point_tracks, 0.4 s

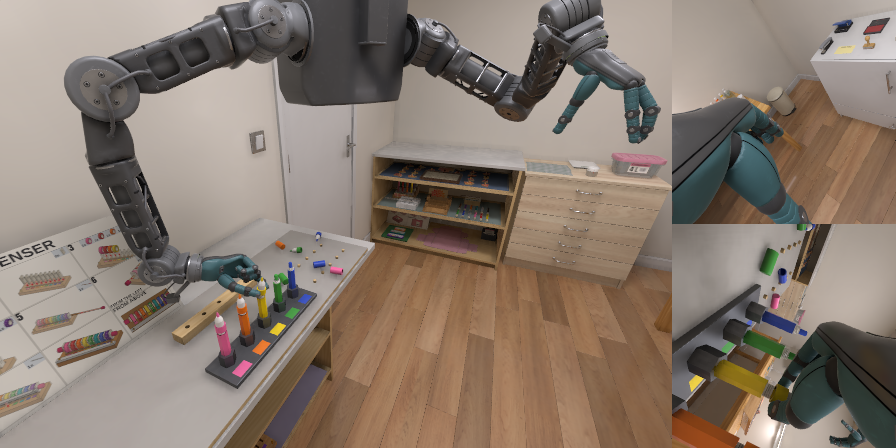R -179 152 710, 86 44 -27, 44 -35 83, 7, tips 16 31 125, 15 61 126, 7 45 63, -11 43 56. L 475 -170 554, 1 90 43, -56 -35 75, 96, tips 15 12 123, 21 -106 124, 4 -106 125, -13 -107 122. Base. Camera 570, -1 -90 -43
0: (220.1, 263.3, 0.742)
1: (254.9, 290.8, 0.699)
2: (262.5, 284.6, 0.722)
3: (0.016, 0.031, 0.125)
4: (0.015, 0.061, 0.126)
5: (0.007, 0.045, 0.063)
6: (-0.011, 0.043, 0.056)
10: (620.0, 55.7, 0.502)
11: (558.8, 126.8, 0.598)
12: (635.5, 134.6, 0.511)
13: (0.015, 0.012, 0.123)
14: (0.021, -0.106, 0.124)
15: (0.004, -0.106, 0.125)
16: (-0.013, -0.107, 0.122)
base: (0.000, 0.000, 0.000)

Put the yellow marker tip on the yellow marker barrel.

0: (219.0, 264.5, 0.743)
1: (254.8, 291.0, 0.702)
2: (260.4, 286.5, 0.719)
3: (0.017, 0.044, 0.121)
4: (0.017, 0.049, 0.121)
6: (-0.011, 0.043, 0.055)
